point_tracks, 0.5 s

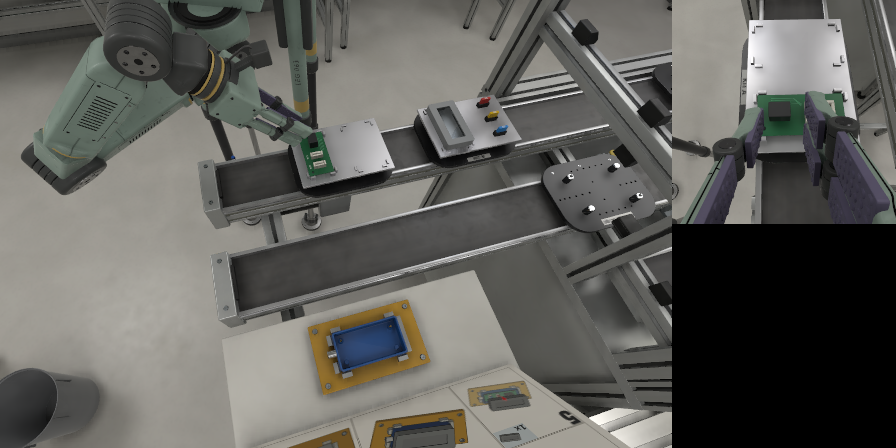R -72 -169 582, 63 18 76, 24 88 -41, 31. Base. Camera 568, 4 -43 -90
0: (231.8, 89.6, 0.492)
1: (289.6, 112.1, 0.593)
2: (295.3, 134.8, 0.572)
base: (0.000, 0.000, 0.000)

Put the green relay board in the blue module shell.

0: (231.6, 89.2, 0.494)
1: (288.5, 110.0, 0.596)
2: (295.0, 132.5, 0.576)
